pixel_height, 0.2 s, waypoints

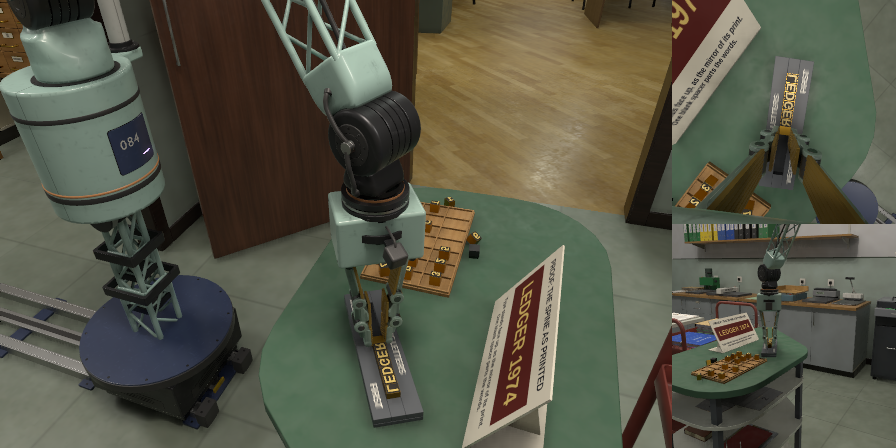R 31 600 570, 0 100 0, -99 0 -15, 19. Camera 647, -3 57 82, 100 6 0

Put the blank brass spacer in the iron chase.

R376327046500500500511
